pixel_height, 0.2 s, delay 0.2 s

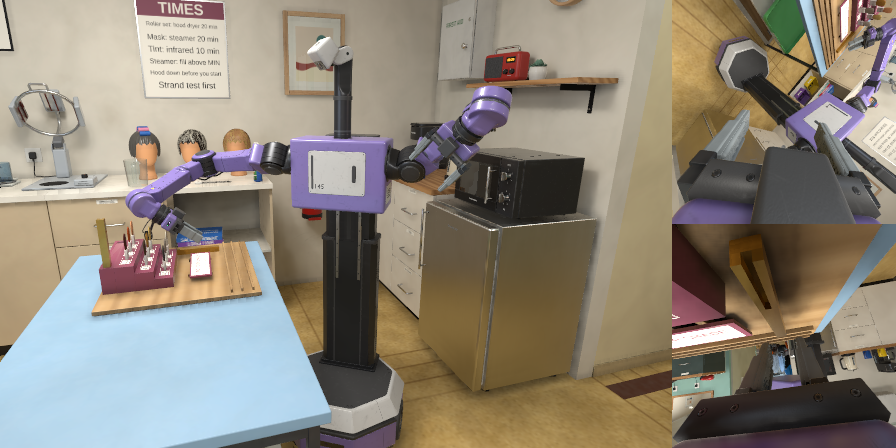R -471 446 1396, 75 61 25, -32 0 95, 34. L 230 160 1041, -45 72 53, -64 -67 38, 94. Base. Camera 516, 0 27 96, 100 -1 0

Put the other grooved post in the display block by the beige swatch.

R194239060500501500500 L429169357 B500500500
